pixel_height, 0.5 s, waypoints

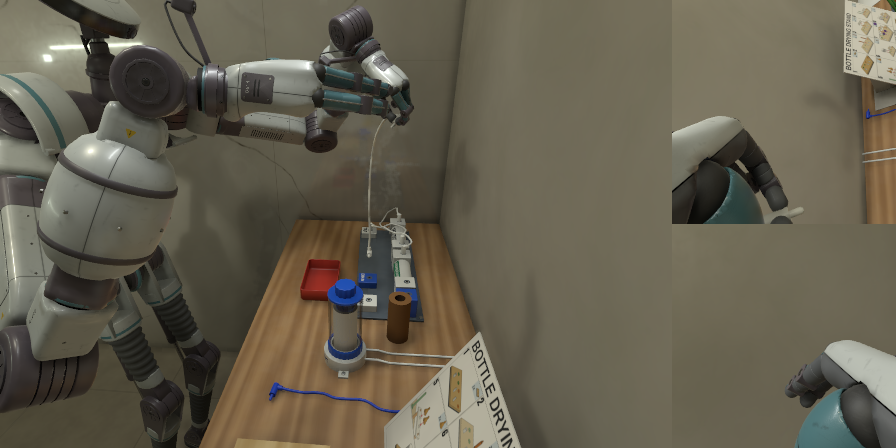R 6 76 601, 63 21 75, 77 -1 -64, 119, tips 21 -14 152, 30 130 154, 6 130 155. L 153 198 983, 32 93 18, -54 2 84, 0, tips 24 -44 134, 27 -71 137, 9 -56 78. Base. Camera 724, 0 44 90, 100 1 0

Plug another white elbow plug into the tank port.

R339091649500500500500t500500500m500500500 L364141459477519540500t503479489i505522486
